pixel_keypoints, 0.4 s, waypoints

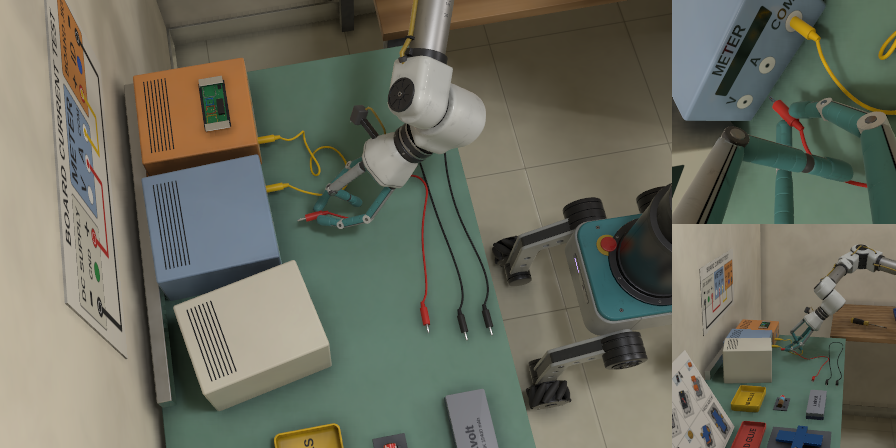R -27 -20 1396, -65 46 61, 71 6 70, 37, tips 0 53 155, 9 7 201, -9 6 201. Camera 1351, -2 -37 -93

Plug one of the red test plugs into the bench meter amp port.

R518433512458476518478481510t500500500i486499496m514499496
